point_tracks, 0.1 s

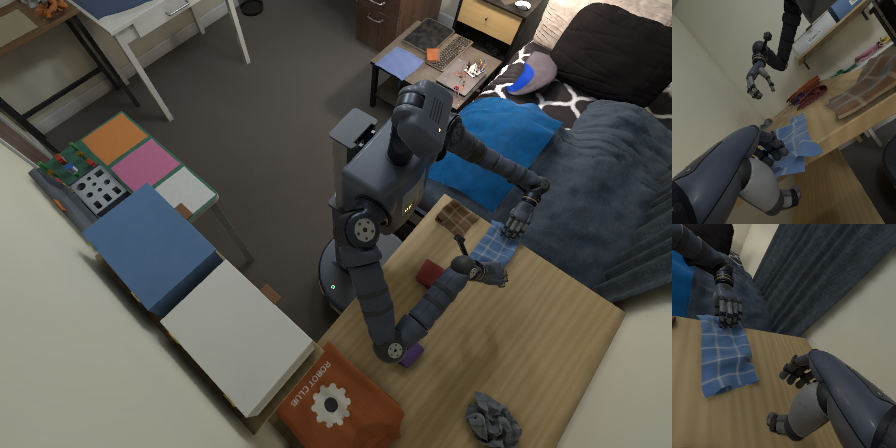R 505 177 1208, 17 42 89, 98 -17 -10, 50, tips 15 15 124, 21 79 125, 4 79 126, -13 80 121, -28 82 110. L 688 28 1450, -31 78 54, 50 -35 79, 47, tips 15 -17 124, 21 -78 125, 4 -79 125, -13 -77 122, -28 -79 109. Base. Camera 1310, -3 -44 -90
0: (491.8, 264.1, 1.101)
1: (473.4, 276.9, 1.212)
2: (494.4, 273.6, 1.204)
3: (0.015, 0.015, 0.124)
4: (0.021, 0.079, 0.125)
5: (0.004, 0.079, 0.126)
6: (-0.013, 0.080, 0.121)
7: (-0.028, 0.082, 0.110)
10: (521.5, 206.0, 1.385)
11: (505.0, 226.8, 1.476)
12: (502.9, 232.8, 1.424)
13: (0.015, -0.017, 0.124)
14: (0.021, -0.078, 0.125)
15: (0.004, -0.079, 0.125)
16: (-0.013, -0.077, 0.122)
17: (-0.028, -0.079, 0.109)
base: (0.000, 0.000, 0.000)

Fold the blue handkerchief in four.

0: (491.9, 264.1, 1.101)
1: (473.4, 276.9, 1.212)
2: (494.6, 273.6, 1.204)
3: (0.015, 0.014, 0.124)
4: (0.021, 0.080, 0.125)
5: (0.004, 0.080, 0.126)
6: (-0.013, 0.080, 0.122)
10: (520.6, 207.3, 1.382)
11: (503.8, 228.8, 1.467)
12: (502.3, 233.2, 1.429)
13: (0.016, -0.034, 0.121)
14: (0.021, -0.069, 0.124)
15: (0.004, -0.074, 0.124)
16: (-0.013, -0.074, 0.122)
17: (-0.028, -0.076, 0.109)
